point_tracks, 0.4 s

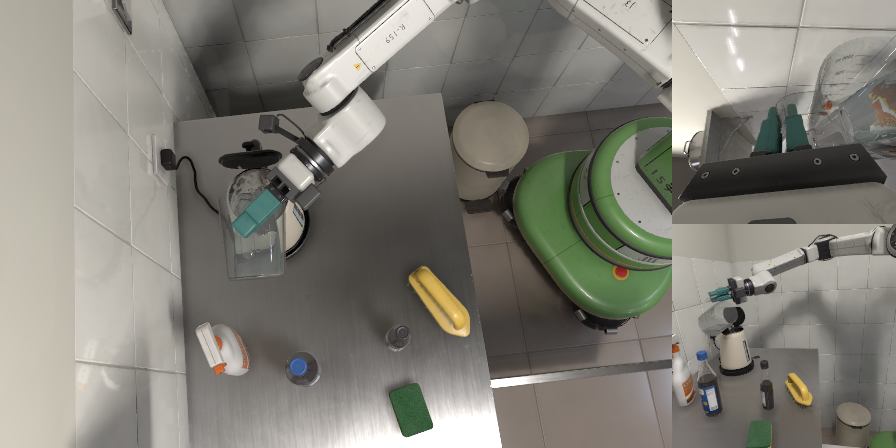R -134 3 927, -71 70 -2, 0 2 100, 12. Camera 1249, -1 -26 -97
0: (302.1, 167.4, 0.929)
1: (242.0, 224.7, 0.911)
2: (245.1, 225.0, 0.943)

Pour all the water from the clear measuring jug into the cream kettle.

0: (301.6, 155.0, 0.937)
1: (241.6, 210.2, 0.916)
2: (243.7, 212.4, 0.936)
